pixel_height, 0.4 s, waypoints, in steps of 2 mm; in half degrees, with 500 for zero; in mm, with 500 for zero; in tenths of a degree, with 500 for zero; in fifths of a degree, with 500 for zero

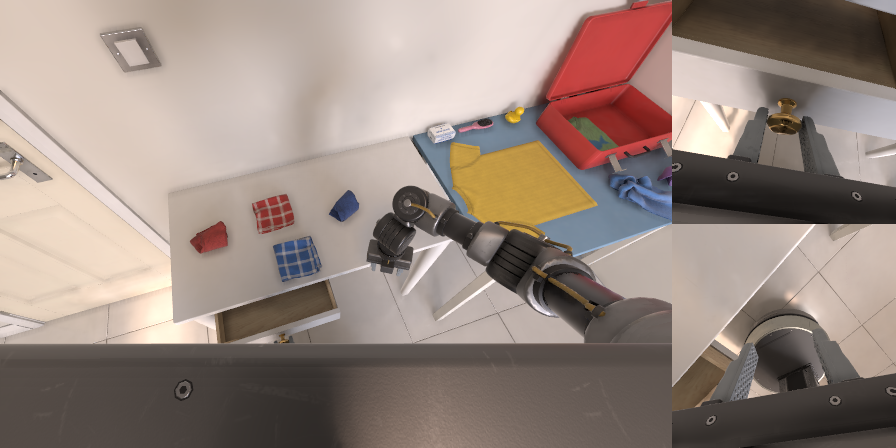R 144 790 309, 6 100 -2, 97 -6 -25, 60. L -156 938 130, -24 62 75, 95 1 30, 34. Base. Head 0 60. Camera 1622, 0 87 50, 100 0 0

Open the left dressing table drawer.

R385268416 L285353342494500497490 B500500500
